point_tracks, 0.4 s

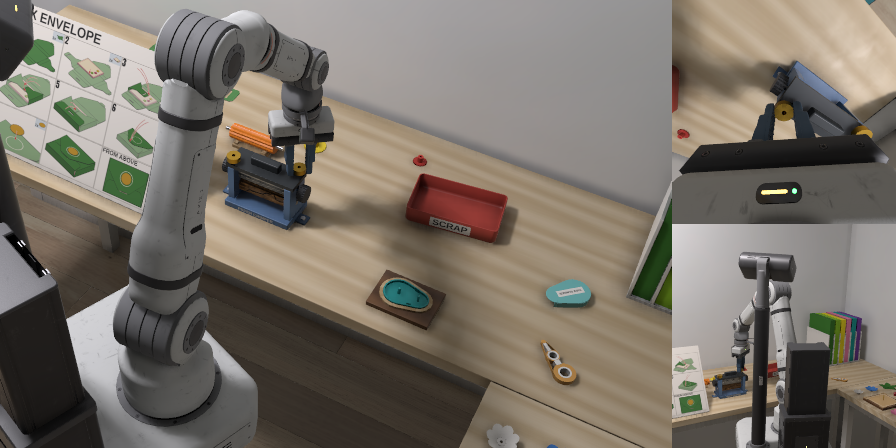R -68 -106 1647, -6 71 71, -98 11 -19, 24. Base. Camera 1205, 6 -71 -70
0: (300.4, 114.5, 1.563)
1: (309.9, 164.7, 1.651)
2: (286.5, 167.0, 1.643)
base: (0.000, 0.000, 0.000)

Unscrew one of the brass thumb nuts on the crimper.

0: (300.4, 114.0, 1.562)
1: (302.4, 160.6, 1.657)
2: (294.0, 170.6, 1.636)
